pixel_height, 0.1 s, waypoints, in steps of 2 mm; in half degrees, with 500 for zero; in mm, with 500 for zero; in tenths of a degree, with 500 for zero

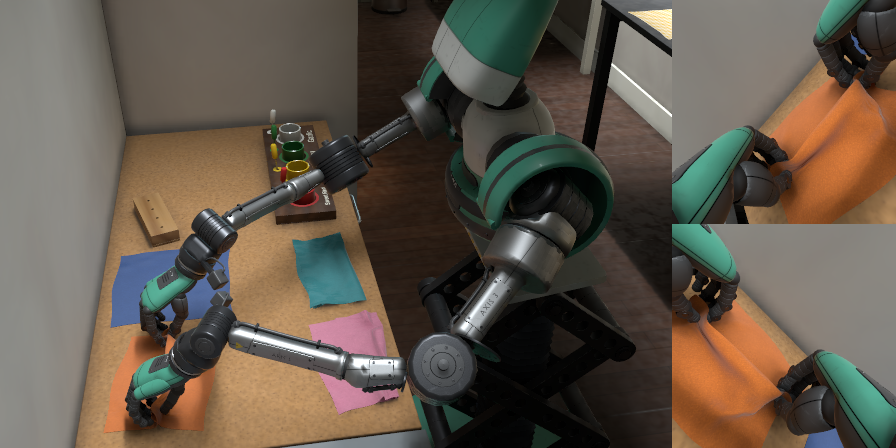R -313 935 1033, -1 100 0, -94 -1 -34, 0, tips 17 47 121, 22 59 126, 4 54 124, -12 51 122, -27 52 109. L -290 945 869, -1 100 0, 99 1 -15, 2, tips 16 -50 121, 21 -63 125, 4 -71 124, -13 -65 121, -28 -68 109. Base. Camera 1763, -1 56 83, 100 1 0

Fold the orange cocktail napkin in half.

R168335414501500501500t500509496i498487495m500497499r500500500l500500500 L165406411500500499498t501492497i500508498m500501500r500501500l501501500 B499500500
